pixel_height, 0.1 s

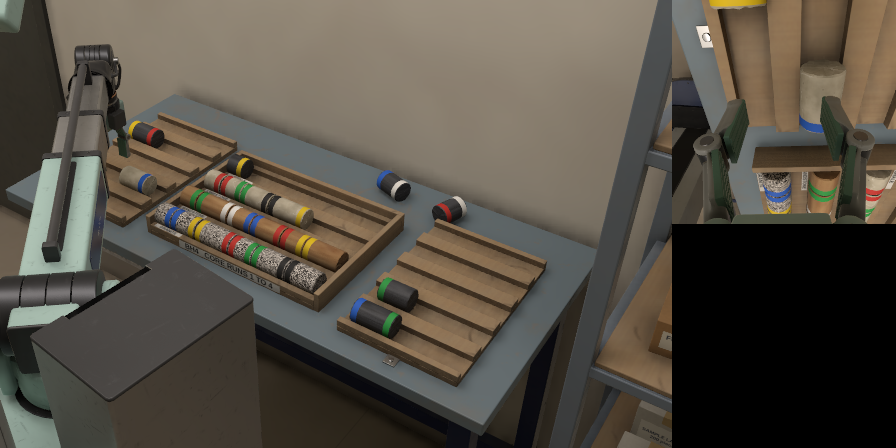R -473 1001 1576, 1 100 0, 55 0 83, 60. Base. Camera 1082, 1 60 80, 100 -1 0

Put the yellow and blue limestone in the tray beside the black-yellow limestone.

R078157069500500501500 B500500500
